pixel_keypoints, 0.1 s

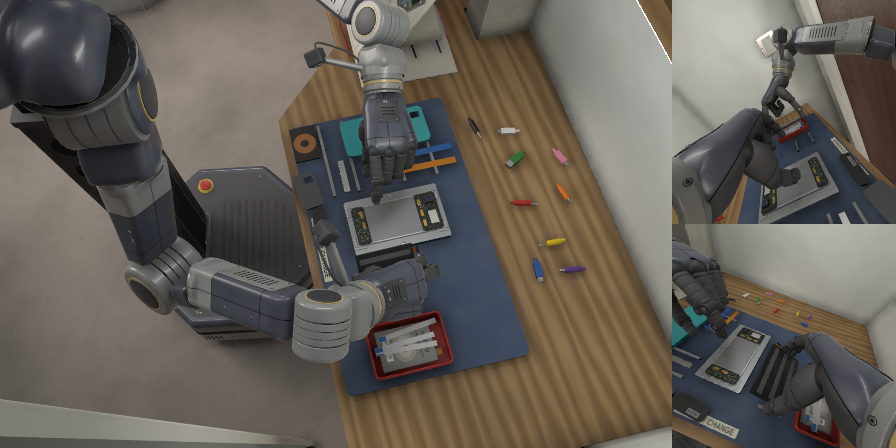R 80 74 847, -6 -1 100, 97 -22 5, 83, tips 15 -1 125, 24 97 126, 6 97 125, -10 43 56, -22 42 51. L 56 -65 876, -7 77 64, -16 -64 75, 36, tips 15 -12 125, 15 -81 125, 6 -43 75, -10 -40 66, -22 -39 59. Base. Camera 920, -4 -37 -93

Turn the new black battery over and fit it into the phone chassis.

R571593486525571487582552486t501523501i499489501m500487500r500500500l500500500 L545336494532429488540459479t500500500i500500500m500500500r500500500l500500500 B500500500
